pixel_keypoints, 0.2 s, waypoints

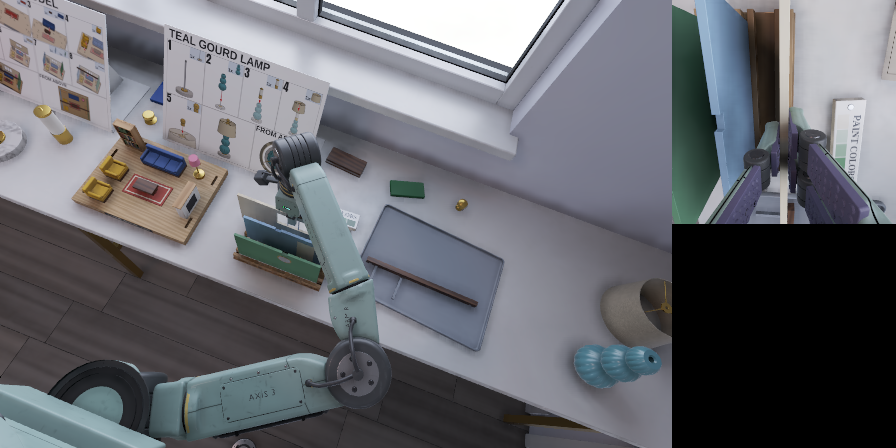R -98 -16 869, -12 42 90, 34 -84 43, 5. Base. Camera 911, 12 -43 -90

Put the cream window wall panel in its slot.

R458447489456491492459480489 B500500500
